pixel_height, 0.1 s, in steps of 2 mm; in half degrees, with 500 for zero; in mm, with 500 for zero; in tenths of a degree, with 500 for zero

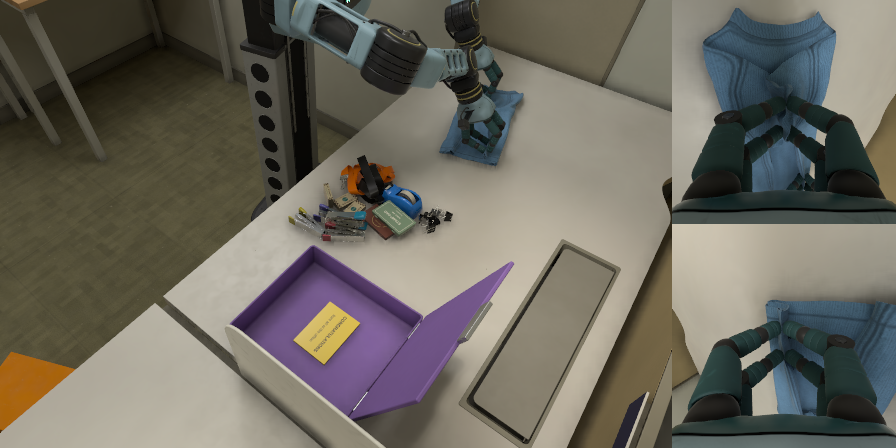R 373 781 909, 45 86 -23, -77 51 39, 0, tips 18 -9 128, 19 6 127, -19 8 128, -19 -7 128. L 410 772 1111, 45 87 -23, 77 -50 -39, 0, tips 19 9 129, 19 -6 128, -19 -7 129, -19 6 129. Base. Camera 1563, 0 77 64, 100 0 0

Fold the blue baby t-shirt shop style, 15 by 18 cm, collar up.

R485143390498500495500t500523486i500467475m500466474r500534474 L484092395499500498500t500475484i500533473m500535472r500465471 B500500500
